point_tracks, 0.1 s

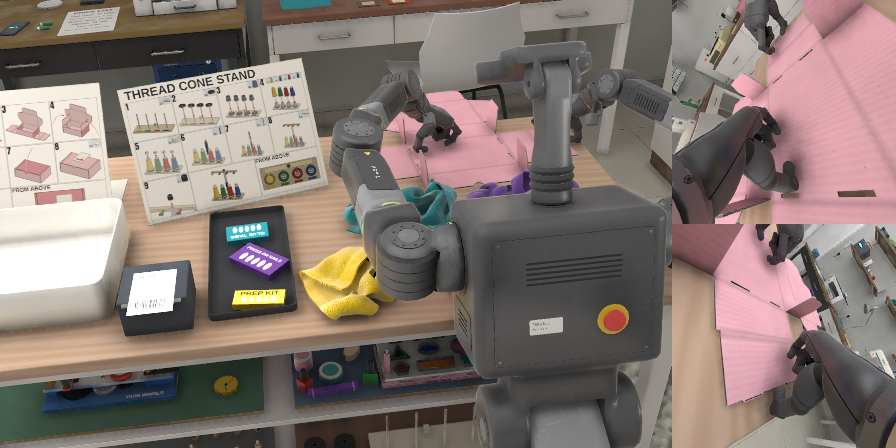R 539 -210 1799, 9 62 78, -87 -33 37, 30, tips 15 16 107, 16 78 107, 6 44 74, -10 40 66, -21 39 59. L 243 -182 1787, -1 72 69, -91 28 -31, 29, tips 16 -16 107, 16 -77 107, 6 -44 74, -10 -40 66, -22 -39 60. Base. Camera 856, -5 -83 -56
0: (562.0, 100.6, 1.706)
1: (564.5, 140.4, 1.790)
2: (544.6, 134.5, 1.808)
3: (0.015, 0.016, 0.107)
4: (0.016, 0.078, 0.107)
5: (0.006, 0.044, 0.074)
6: (-0.010, 0.040, 0.066)
7: (-0.021, 0.039, 0.059)
10: (440.0, 107.6, 1.704)
11: (425.7, 151.1, 1.779)
12: (443.3, 146.1, 1.795)
13: (0.016, -0.016, 0.107)
14: (0.016, -0.077, 0.107)
15: (0.006, -0.044, 0.074)
16: (-0.010, -0.040, 0.066)
17: (-0.022, -0.039, 0.060)
base: (0.000, 0.000, 0.000)

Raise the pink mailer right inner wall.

0: (561.2, 99.7, 1.705)
1: (563.5, 139.6, 1.789)
2: (543.8, 133.7, 1.807)
3: (0.016, 0.016, 0.107)
4: (0.016, 0.077, 0.108)
5: (0.006, 0.044, 0.075)
10: (440.0, 110.6, 1.709)
11: (424.9, 154.1, 1.782)
12: (443.6, 149.0, 1.799)
13: (0.016, -0.015, 0.108)
14: (0.015, -0.081, 0.109)
15: (0.006, -0.044, 0.075)
16: (-0.010, -0.041, 0.066)
